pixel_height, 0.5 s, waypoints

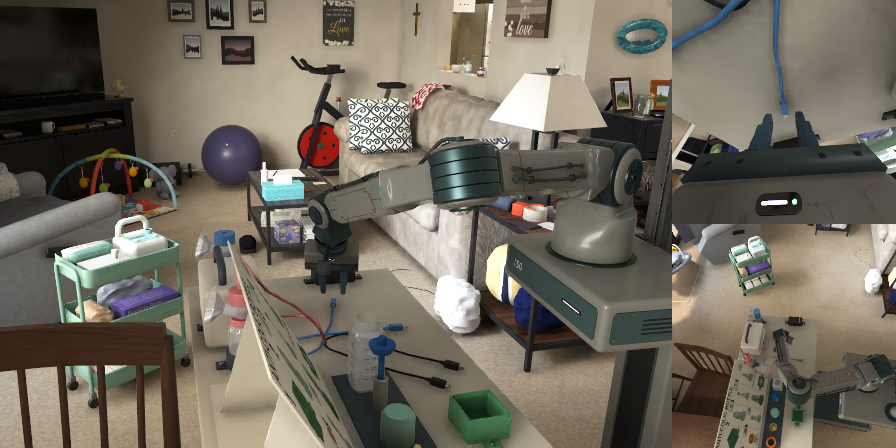R 0 546 1236, 3 92 38, -100 0 8, 32. Base. Camera 599, 0 31 95, 100 -1 0

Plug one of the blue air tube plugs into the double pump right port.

R332301014500499500500 B500500500
